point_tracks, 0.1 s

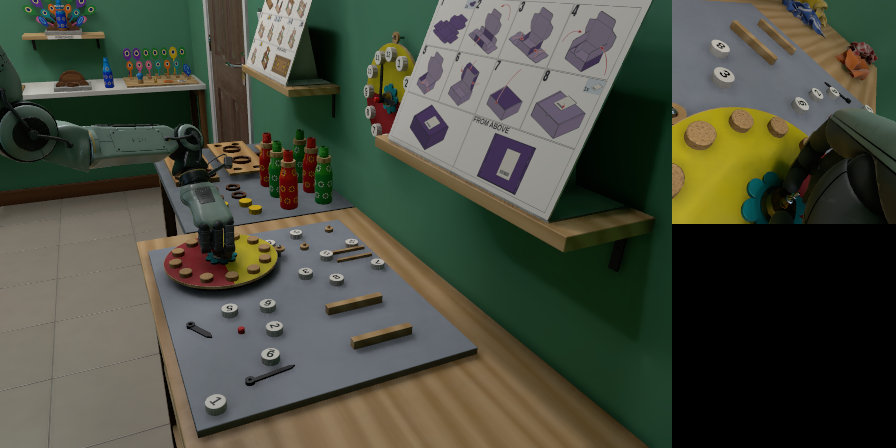R -260 69 1193, -2 91 41, 53 36 -77, 10, tips 22 35 128, 24 76 130, 8 52 88, -13 48 78. Base. Camera 610, 2 -91 -42
0: (214.7, 204.4, 1.144)
1: (216.3, 251.3, 1.205)
2: (221.2, 256.7, 1.182)
3: (0.022, 0.035, 0.128)
4: (0.024, 0.076, 0.130)
5: (0.008, 0.052, 0.088)
6: (-0.013, 0.048, 0.078)
base: (0.000, 0.000, 0.000)

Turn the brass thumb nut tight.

0: (214.8, 204.5, 1.144)
1: (217.1, 252.2, 1.201)
2: (220.4, 255.8, 1.186)
3: (0.024, 0.053, 0.120)
4: (0.027, 0.058, 0.121)
5: (0.008, 0.052, 0.084)
6: (-0.013, 0.048, 0.074)
